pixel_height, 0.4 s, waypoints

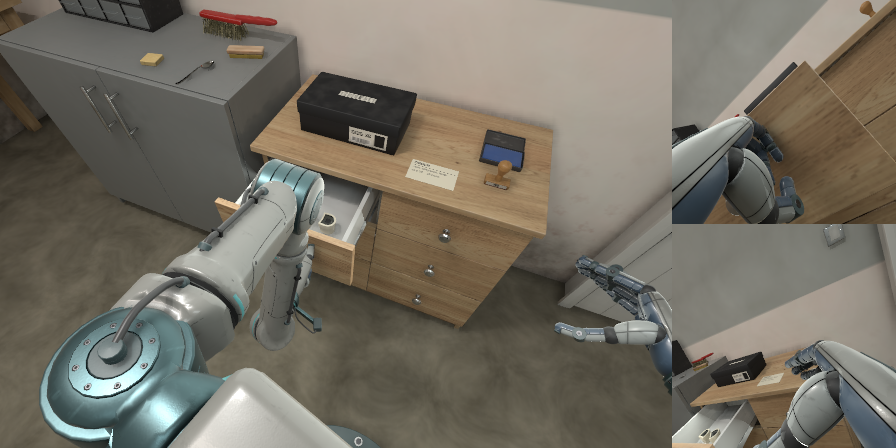R 356 466 223, -74 40 54, 50 -21 84, 93, tips 15 -10 122, 21 103 119, 4 105 123, -13 105 119, -28 101 98. L -65 766 457, 17 74 65, -18 67 -72, 7, tips 17 -29 104, 18 -66 105, 7 -36 87, -9 -32 78, -18 -32 70. Camera 817, 0 80 60, 100 0 0

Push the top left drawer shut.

R575293350500500500500 L323238049501515500501t500501500i500499500m500500500r500500500l501500500
